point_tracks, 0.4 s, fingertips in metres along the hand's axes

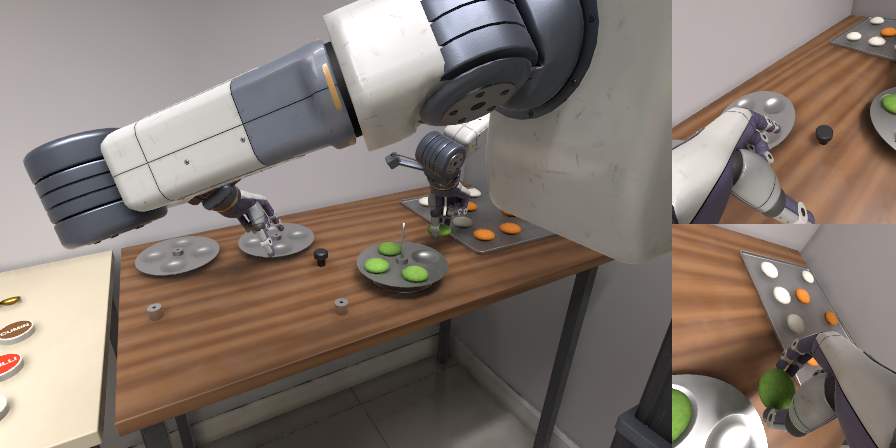R 237 6 933, 3 91 41, 47 -38 80, 47, tips 15 16 125, 24 77 125, 6 77 125, -10 41 61, -21 40 55. L -128 29 863, 48 81 35, -4 41 -91, 72, tips 15 12 123, 15 -106 124, 6 -43 74, -10 -41 66, -21 -39 59. Base. Camera 484, -3 -91 -42
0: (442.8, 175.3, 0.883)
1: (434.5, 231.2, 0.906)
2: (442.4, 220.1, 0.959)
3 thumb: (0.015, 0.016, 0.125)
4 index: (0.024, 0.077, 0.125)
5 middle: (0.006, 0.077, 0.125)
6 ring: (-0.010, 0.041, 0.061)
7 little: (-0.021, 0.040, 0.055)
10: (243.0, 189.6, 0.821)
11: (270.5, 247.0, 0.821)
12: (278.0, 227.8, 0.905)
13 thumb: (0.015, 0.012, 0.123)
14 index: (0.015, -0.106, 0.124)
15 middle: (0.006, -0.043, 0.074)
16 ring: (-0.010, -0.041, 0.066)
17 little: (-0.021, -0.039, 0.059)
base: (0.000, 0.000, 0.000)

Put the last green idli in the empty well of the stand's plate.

0: (429.0, 194.4, 0.844)
1: (422.1, 251.0, 0.872)
2: (428.0, 240.9, 0.915)
3 thumb: (0.015, 0.020, 0.125)
4 index: (0.024, 0.075, 0.125)
5 middle: (0.006, 0.075, 0.125)
10: (242.9, 189.5, 0.821)
11: (270.5, 246.9, 0.821)
12: (278.0, 227.6, 0.904)
14 index: (0.015, -0.105, 0.124)
15 middle: (0.006, -0.044, 0.075)
17 little: (-0.021, -0.039, 0.060)
